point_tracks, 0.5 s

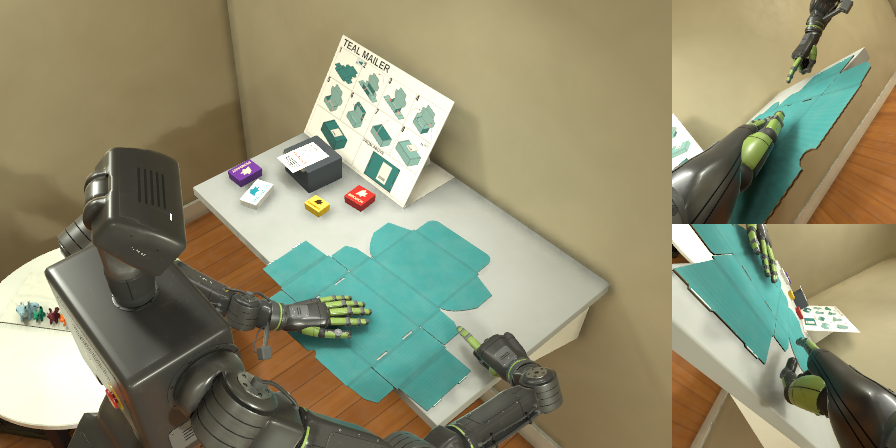R 332 293 1468, 20 33 92, -58 -72 38, 0, tips 32 83 87, 27 143 96, 5 40 64, -9 37 58, -21 38 55. L -11 258 1567, 44 57 69, -87 44 19, 28, tips 55 -104 74, 26 -141 100, 4 -153 102, -17 -144 98, -40 -123 85. Base. Camera 2047, -1 -71 -70
0: (494.2, 354.2, 1.357)
1: (496.9, 366.9, 1.464)
2: (490.6, 359.3, 1.472)
3: (0.032, 0.083, 0.087)
4: (0.027, 0.143, 0.096)
5: (0.005, 0.040, 0.064)
6: (-0.009, 0.037, 0.058)
7: (-0.021, 0.038, 0.055)
10: (304.6, 312.8, 1.484)
11: (320.6, 343.0, 1.572)
12: (339.5, 334.1, 1.562)
13: (0.055, -0.104, 0.074)
14: (0.026, -0.141, 0.100)
15: (0.004, -0.153, 0.102)
16: (-0.017, -0.144, 0.098)
17: (-0.040, -0.123, 0.085)
base: (0.000, 0.000, 0.000)

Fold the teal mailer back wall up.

0: (487.1, 347.2, 1.347)
1: (490.9, 378.0, 1.434)
2: (485.9, 369.9, 1.447)
4: (0.027, 0.144, 0.096)
6: (-0.009, 0.037, 0.059)
7: (-0.020, 0.038, 0.054)
10: (304.6, 312.8, 1.484)
11: (320.5, 343.0, 1.572)
12: (339.5, 334.0, 1.562)
13: (0.056, -0.104, 0.075)
14: (0.027, -0.143, 0.097)
